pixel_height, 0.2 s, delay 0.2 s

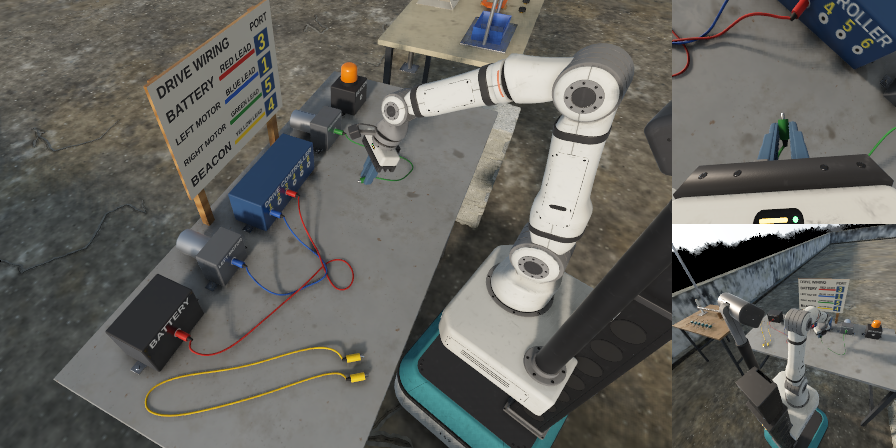R 71 761 798, -30 95 1, -30 -10 95, 14. Base. Camera 852, -1 77 64, 100 1 0

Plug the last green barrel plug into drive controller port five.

R345173089496535505487 B500500500
